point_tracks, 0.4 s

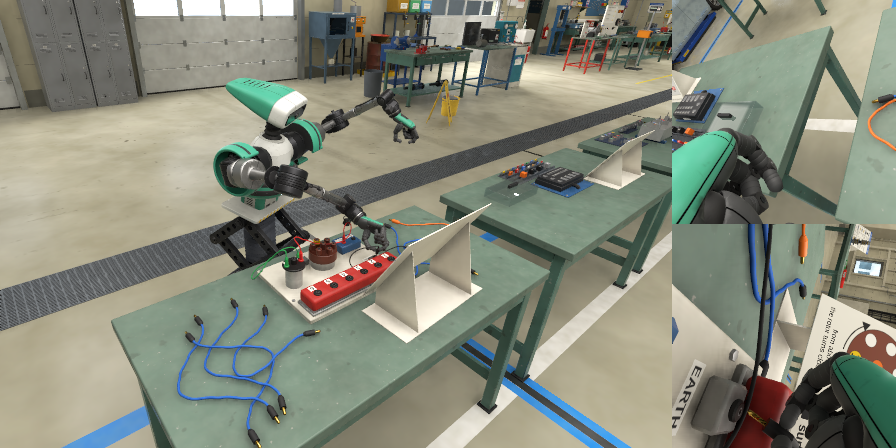R 155 102 1562, 9 89 -45, 99 -1 17, 1, tips 18 34 106, 19 56 108, 7 45 63, -10 43 56, -22 42 51. L 308 -358 1902, -4 88 47, -99 -8 8, 16, tips 18 -25 106, 17 -68 108, 6 -44 74, -10 -40 66, -21 -39 60. Base. Camera 917, 4 -88 -48
0: (372.8, 221.8, 1.616)
1: (374.2, 250.8, 1.560)
2: (379.8, 250.7, 1.564)
3: (0.018, 0.034, 0.106)
4: (0.019, 0.056, 0.108)
5: (0.007, 0.045, 0.063)
6: (-0.010, 0.043, 0.056)
7: (-0.022, 0.042, 0.051)
10: (406.8, 116.3, 1.846)
11: (399.7, 142.8, 1.904)
12: (407.7, 143.3, 1.901)
13: (0.018, -0.025, 0.106)
14: (0.017, -0.068, 0.108)
15: (0.006, -0.044, 0.074)
16: (-0.010, -0.040, 0.066)
17: (-0.021, -0.039, 0.060)
base: (0.000, 0.000, 0.000)

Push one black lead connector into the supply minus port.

0: (373.4, 222.6, 1.618)
1: (374.1, 251.5, 1.561)
2: (379.4, 251.6, 1.565)
3: (0.018, 0.040, 0.103)
4: (0.019, 0.051, 0.105)
7: (-0.021, 0.042, 0.051)
17: (-0.021, -0.039, 0.059)
